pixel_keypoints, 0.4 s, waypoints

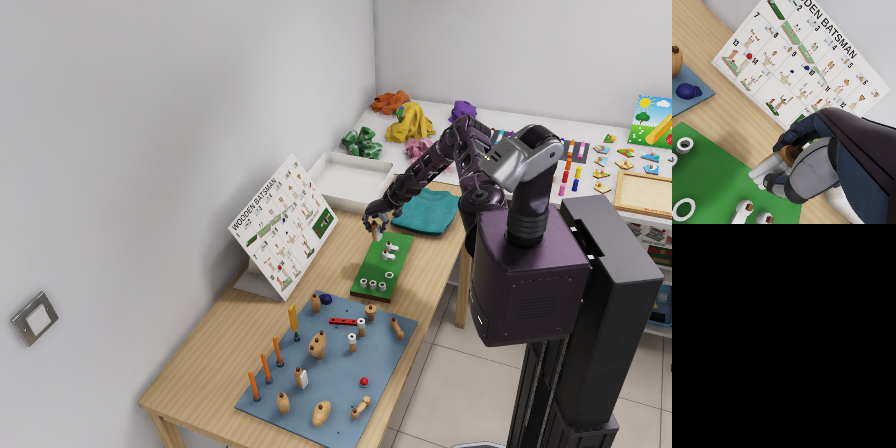R 123 14 1794, 8 77 64, -92 -19 34, 22, tips 14 23 104, 20 57 105, 6 58 105, -9 36 47, -18 35 43. Base. Camera 1335, -8 -77 -63

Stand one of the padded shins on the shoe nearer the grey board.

R547439517552486520544486513t501515495i499491498m499493498r500500500l500500500 B500500500
